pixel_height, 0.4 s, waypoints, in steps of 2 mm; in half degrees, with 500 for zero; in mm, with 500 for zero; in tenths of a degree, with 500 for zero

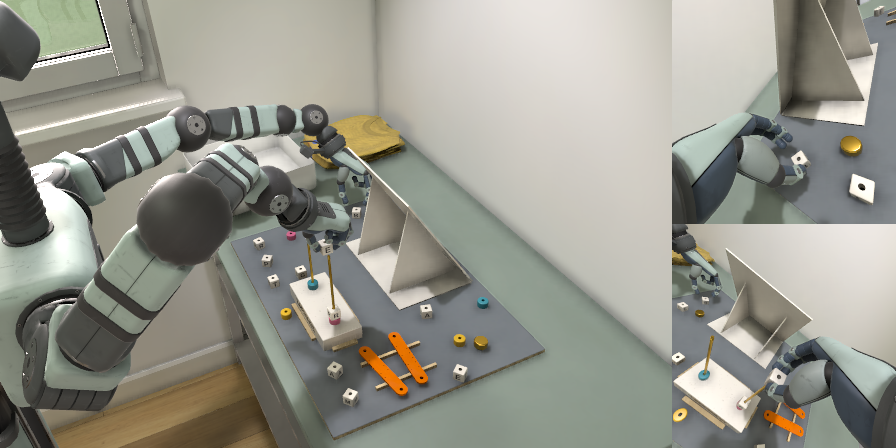R -63 653 858, -10 97 23, 92 0 40, 15, tips 13 24 104, 20 52 105, 5 52 105, -8 36 48. L -13 816 1228, -5 95 -30, -99 0 17, 33, tips 12 -16 105, 20 -62 105, 5 -62 105, -8 -34 56. Base. Camera 1629, -4 58 81, 100 7 0

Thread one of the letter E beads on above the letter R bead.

R328250480502504498485t501507498i500496499m500498500r500500500 L356208394500500500499t500500500i500500500m500500500r500500500 B500500500
